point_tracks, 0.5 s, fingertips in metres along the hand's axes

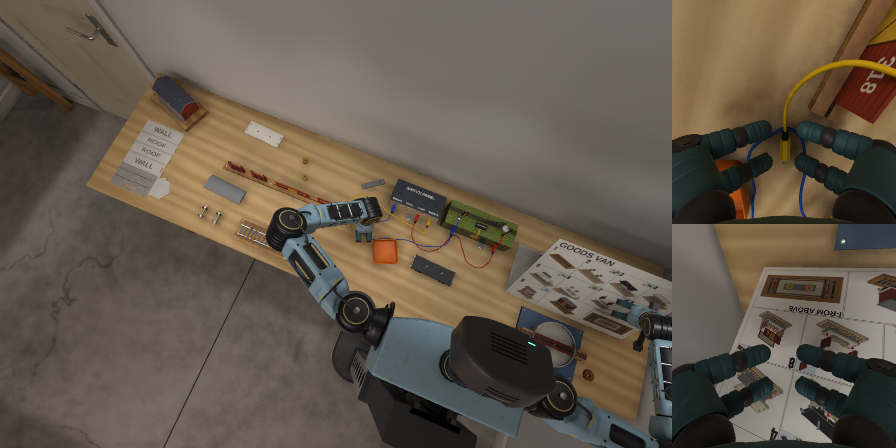R 920 274 1086, 44 5 90, -85 -31 43, 21, tips 19 -19 109, 19 19 109, -19 19 109, -19 -18 109. L 95 13 1324, -5 25 97, -1 -97 25, 21, tips 19 19 109, 19 -18 109, -19 -19 109, -19 18 109. Base. Camera 1294, 1 -25 -97
0: (648.9, 320.2, 0.978)
1: (643.2, 315.3, 1.077)
2: (626.8, 309.6, 1.095)
3 thumb: (0.019, -0.019, 0.109)
4 index: (0.019, 0.019, 0.109)
5 middle: (-0.019, 0.019, 0.109)
6 ring: (-0.019, -0.018, 0.109)
10: (364.8, 217.8, 1.208)
11: (360.3, 221.1, 1.329)
12: (360.7, 231.7, 1.319)
13 thumb: (0.019, 0.019, 0.109)
14 index: (0.019, -0.018, 0.109)
15 middle: (-0.019, -0.019, 0.109)
16 ring: (-0.019, 0.018, 0.109)
base: (0.000, 0.000, 0.000)

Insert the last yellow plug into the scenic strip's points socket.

0: (649.0, 320.1, 0.979)
1: (643.2, 315.3, 1.077)
2: (626.9, 309.6, 1.095)
6 ring: (-0.019, -0.019, 0.109)
10: (364.2, 218.9, 1.219)
11: (359.8, 222.1, 1.340)
12: (360.2, 232.6, 1.330)
